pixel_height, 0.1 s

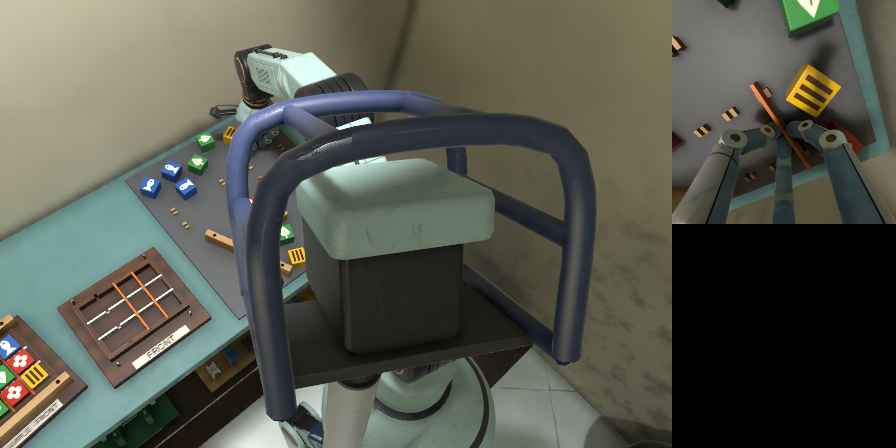R -56 1106 873, 0 100 1, 32 -1 95, 8, tips 0 -11 147, 11 6 147, -11 6 147. Base. Camera 1132, 11 85 51, 99 -12 0

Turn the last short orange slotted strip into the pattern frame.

R255141026500500500496i499500499m504498500 B500500500
